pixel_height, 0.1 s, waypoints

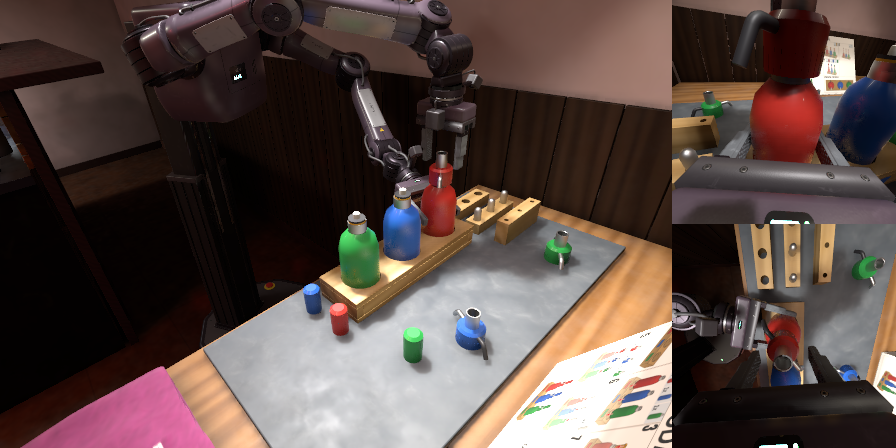R 202 343 783, 0 100 0, 67 0 -74, 68. L 203 482 778, 36 21 -91, -93 0 -37, 78. Base. Camera 585, -4 53 85, 100 8 0

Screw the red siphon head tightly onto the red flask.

R441157242500490500500 L439214103501500501483 B500500500
